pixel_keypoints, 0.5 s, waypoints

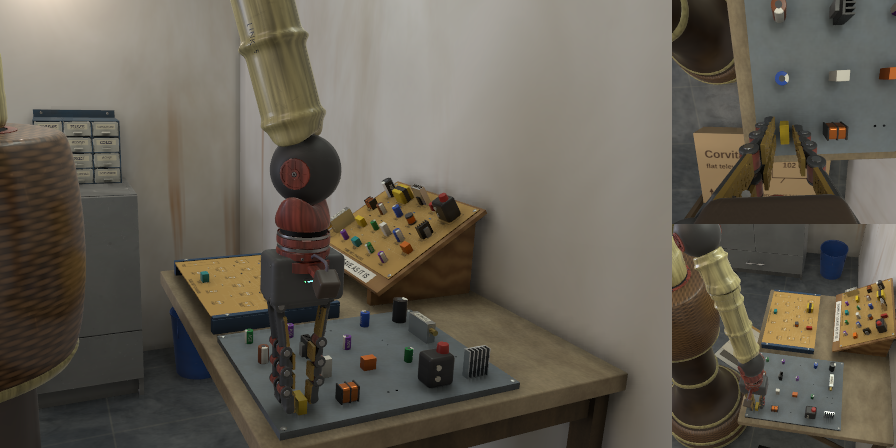R -47 206 783, -4 97 23, 91 -6 41, 23. Camera 412, 4 -97 -23

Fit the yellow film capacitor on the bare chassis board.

R465615501455751507469747495
